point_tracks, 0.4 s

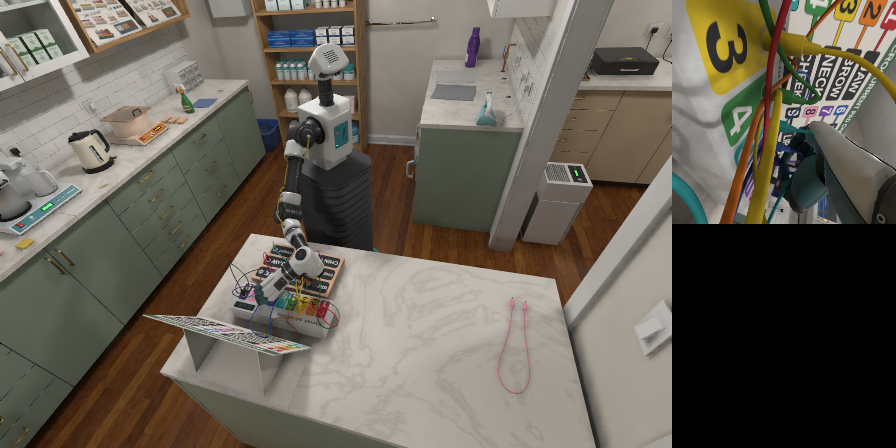R -279 249 1137, -80 25 55, -27 66 -70, 0, tips 17 38 106, 19 53 108, 7 45 63, -10 43 56, -22 42 51. Base. Camera 1898, -9 -73 -68
0: (280.3, 288.5, 1.071)
1: (257.8, 290.8, 1.144)
2: (255.3, 295.4, 1.130)
3: (0.017, 0.038, 0.106)
4: (0.019, 0.053, 0.108)
5: (0.007, 0.045, 0.063)
6: (-0.010, 0.043, 0.056)
7: (-0.022, 0.042, 0.051)
base: (0.000, 0.000, 0.000)

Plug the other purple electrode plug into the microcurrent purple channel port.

0: (281.0, 289.2, 1.074)
1: (258.8, 290.6, 1.148)
2: (255.7, 296.4, 1.131)
3: (0.017, 0.032, 0.107)
4: (0.018, 0.062, 0.107)
5: (0.006, 0.043, 0.074)
6: (-0.010, 0.040, 0.065)
7: (-0.021, 0.039, 0.059)
